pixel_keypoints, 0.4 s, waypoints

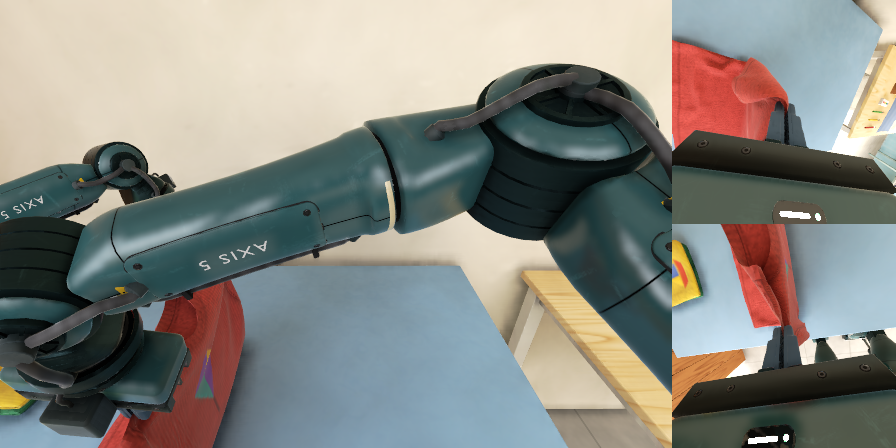R -200 183 321, -16 71 68, 99 15 8, 2. L -214 65 555, 40 69 61, 91 -36 -19, 3. Base. Head 0 28. Camera 1362, 0 -88 -47

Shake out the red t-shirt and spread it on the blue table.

R262691500294765500312769500 L329481504382551504375555502 B500500500 E501503
